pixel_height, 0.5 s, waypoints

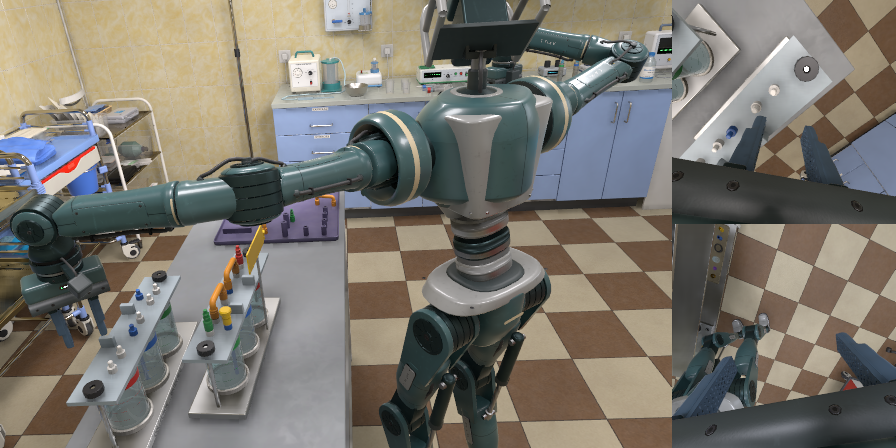R 452 392 1426, 0 100 0, 83 0 55, 110. L -438 507 636, 0 100 2, -84 1 -54, 40. Base. Camera 731, -3 46 89, 100 5 0

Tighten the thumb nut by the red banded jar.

R498108340 L081366205499479501500 B500500500
